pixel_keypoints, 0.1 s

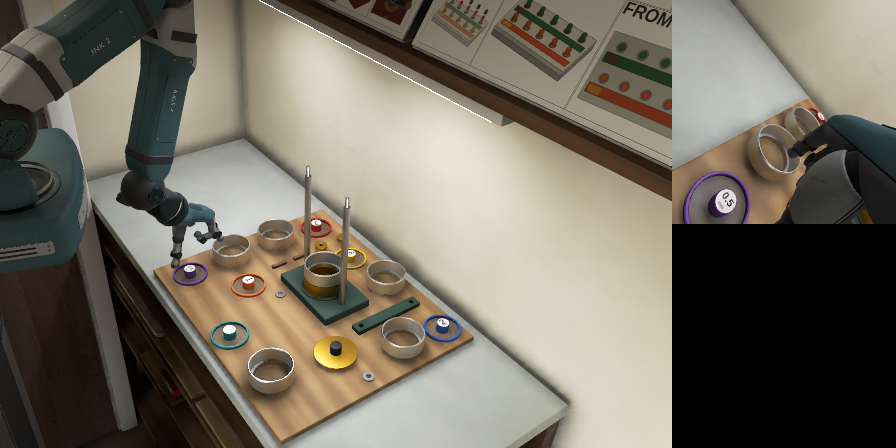R -283 52 1376, -2 82 58, 64 -43 63, 72, tips 16 -12 123, 15 106 124, 6 44 74. Base. Camera 928, 3 -82 -57

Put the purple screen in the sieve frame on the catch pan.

R347472513337558513367528512t500500500i500500500m500500499 B500500500
